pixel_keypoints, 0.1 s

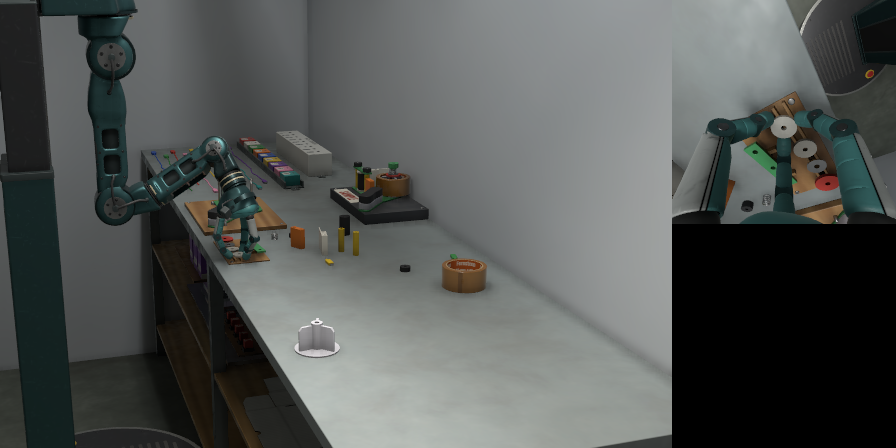R -229 66 2367, 0 96 27, -74 -18 65, 29, tips 0 -22 153, 20 12 153, -19 11 153. Base. Camera 1526, 0 -96 -27

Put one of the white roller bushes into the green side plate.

R402467500408542502398538498t500504500i497498499m504498499
